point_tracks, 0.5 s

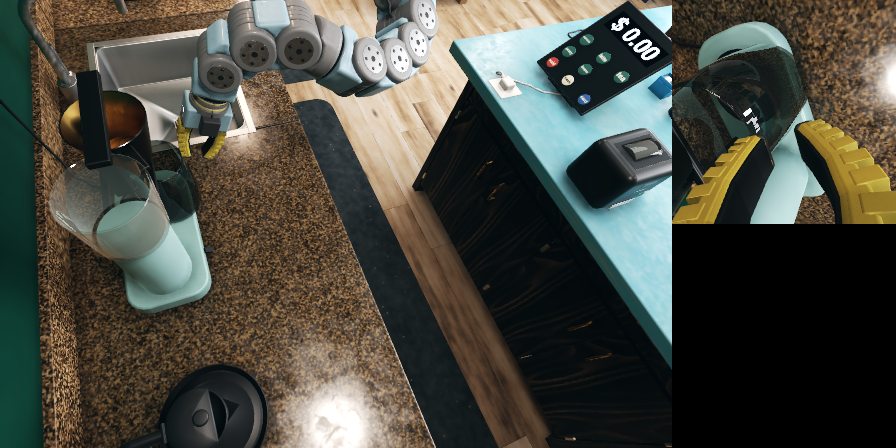R -287 -149 777, -44 53 73, 85 -1 52, 21. Base. Camera 857, 11 -46 -88
0: (206.7, 107.0, 0.690)
1: (185.0, 149.8, 0.766)
2: (205.8, 151.6, 0.788)
base: (0.000, 0.000, 0.000)

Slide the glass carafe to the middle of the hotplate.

0: (236.7, 146.9, 0.802)
1: (201.8, 176.2, 0.856)
2: (217.9, 179.8, 0.885)
